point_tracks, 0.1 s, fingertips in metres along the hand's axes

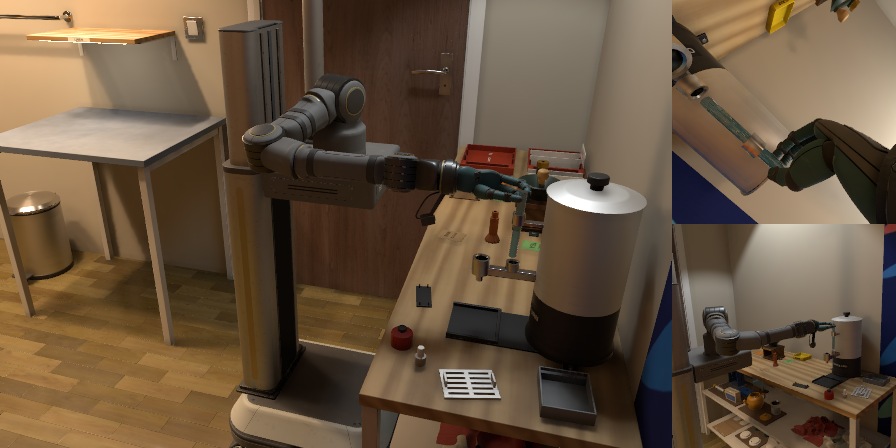R 321 -47 1016, 62 36 -70, 79 -28 55, 9, tips 12 28 104, 20 49 105, 5 50 105. Base. Camera 661, -1 -91 -42
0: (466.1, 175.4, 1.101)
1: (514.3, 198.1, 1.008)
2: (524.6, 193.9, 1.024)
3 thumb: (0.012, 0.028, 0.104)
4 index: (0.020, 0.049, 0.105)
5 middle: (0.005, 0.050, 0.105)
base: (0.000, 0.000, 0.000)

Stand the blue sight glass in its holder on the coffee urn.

0: (466.1, 176.8, 1.102)
1: (515.9, 199.2, 1.012)
2: (522.9, 196.3, 1.023)
3 thumb: (0.015, 0.043, 0.099)
4 index: (0.019, 0.041, 0.103)
5 middle: (0.005, 0.045, 0.103)
